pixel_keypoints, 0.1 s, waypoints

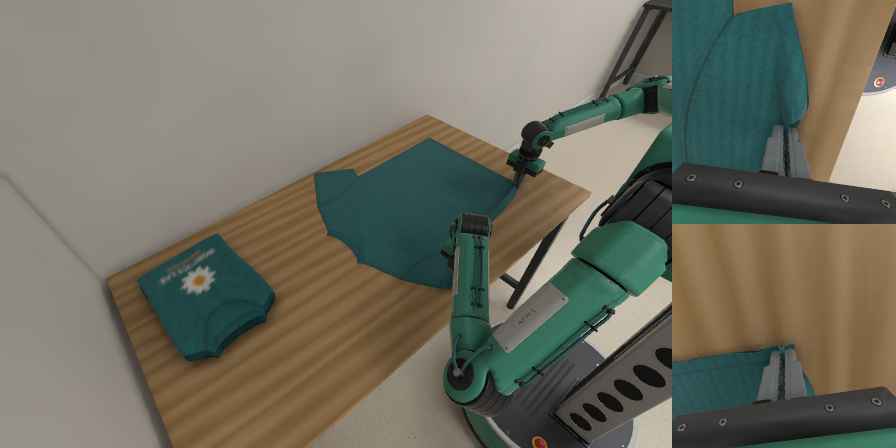R 672 -148 1310, 6 70 71, 62 53 -57, 4. L 352 155 1038, 4 70 72, 62 55 -57, 4. Base. Camera 884, -5 -70 -72

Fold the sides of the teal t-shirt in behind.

R689397498677436495681438500 L628530486622574487616566487 B500500500
